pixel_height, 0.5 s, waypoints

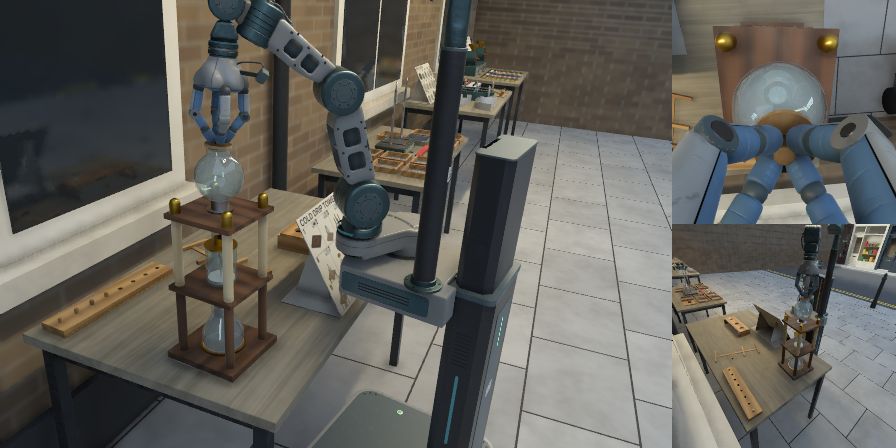R -231 289 1145, -7 100 -5, -94 -8 -34, 12, tips 0 -15 157, 16 0 157, 0 16 157, -15 0 157. Base. Camera 835, 2 39 92, 100 -6 0

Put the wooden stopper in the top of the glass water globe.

R218135543501500499488t500507497i489500494m500487493r512500494 B500500500
